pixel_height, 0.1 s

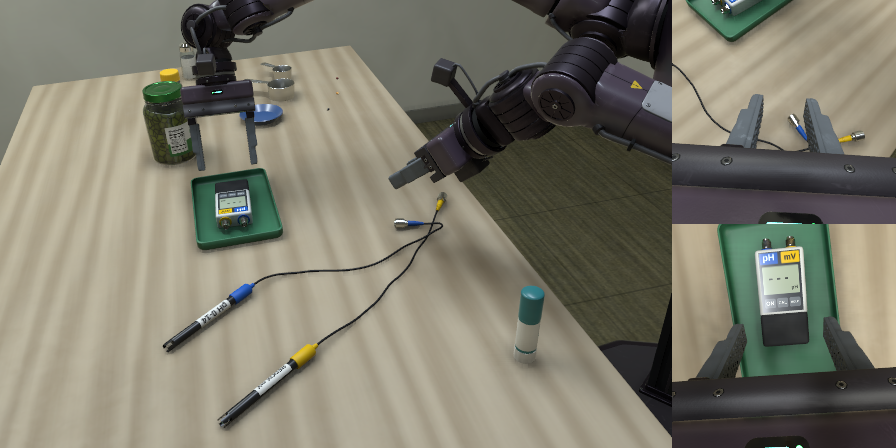R -202 491 968, 7 91 -41, -99 0 -16, 72. L 76 453 829, -62 64 46, 60 0 80, 38. Camera 565, -3 54 84, 100 5 0

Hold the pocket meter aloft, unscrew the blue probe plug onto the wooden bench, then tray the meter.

R223139110500500500500 L407171112
